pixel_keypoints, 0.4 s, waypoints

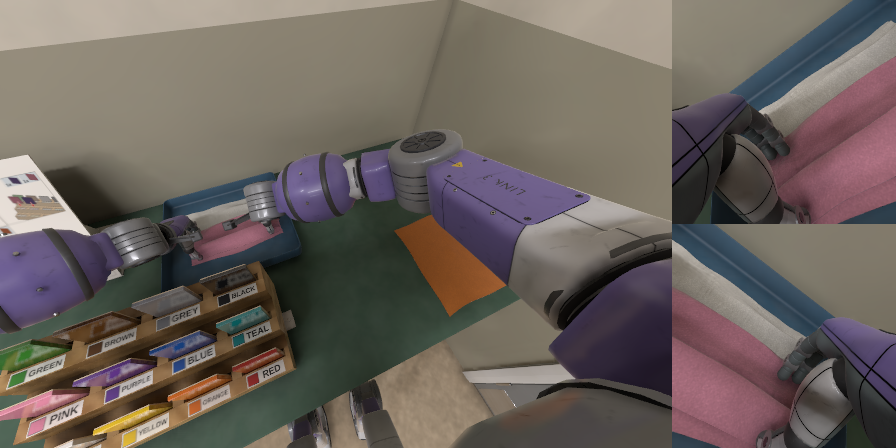R -196 -11 644, -1 55 83, -41 -76 50, 57, tips 16 11 124, 21 79 125, 4 86 125, -12 79 122. L -370 56 597, -1 56 83, 41 76 -51, 57, tips 15 -11 124, 21 -80 125, 4 -85 125, -12 -79 122. Base. Head -15 55. Camera 541, 0 -58 -82

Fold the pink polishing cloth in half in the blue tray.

R420452505434504515429484493t500517499i500490499m500492500r500494500 L335492507363542518361520494t501482498i500510499m500508500r500507500 E501500
